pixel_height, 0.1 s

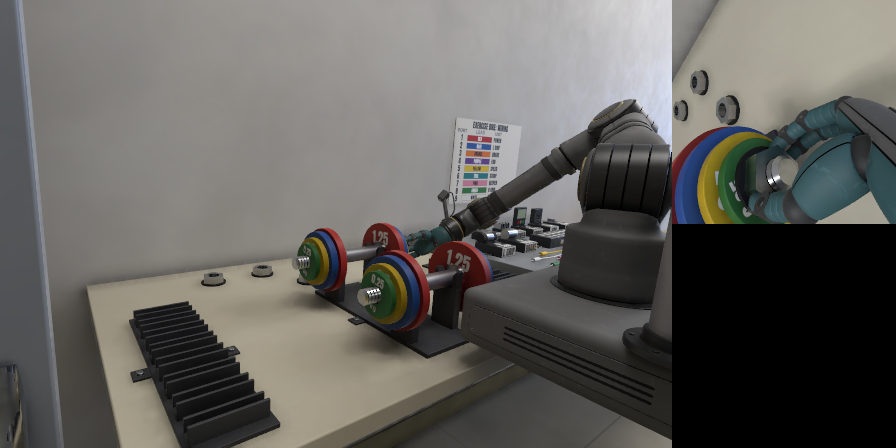R 160 204 872, -82 0 -57, -34 81 48, 35, tips 12 16 104, 20 63 105, 5 64 105. Base. Camera 301, 1 18 98, 100 -4 0

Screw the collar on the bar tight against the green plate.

R400246095480500486485t505538484i498478494m499479492 B500500500
